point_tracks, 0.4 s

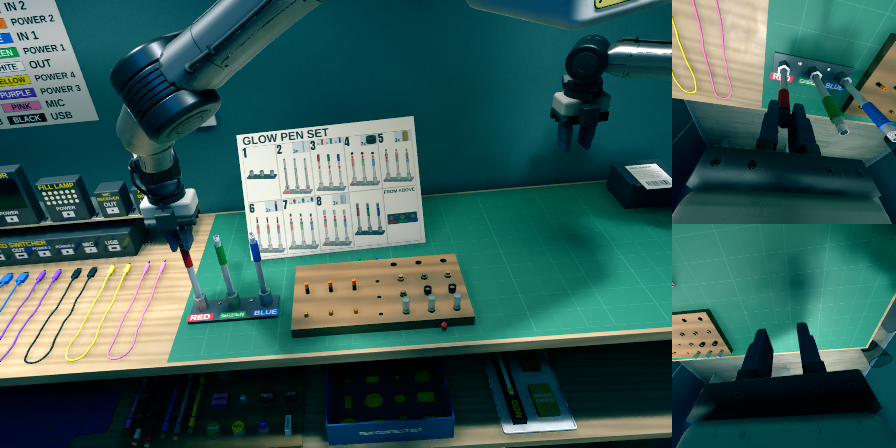R 495 -171 1098, 10 82 56, 99 -13 2, 32. L -304 33 1042, 10 82 56, 100 -8 -5, 15. Base. Camera 770, -9 -82 -56
0: (582.9, 84.6, 1.031)
1: (560.9, 142.1, 1.098)
2: (585.6, 139.0, 1.099)
10: (163.6, 187.6, 0.975)
11: (189.3, 239.3, 1.041)
12: (171.8, 240.7, 1.043)
base: (0.000, 0.000, 0.000)

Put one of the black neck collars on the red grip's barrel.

0: (583.0, 84.6, 1.031)
1: (560.9, 142.2, 1.098)
2: (585.7, 139.0, 1.099)
10: (164.2, 189.4, 0.976)
11: (188.6, 241.0, 1.043)
12: (173.6, 242.2, 1.044)
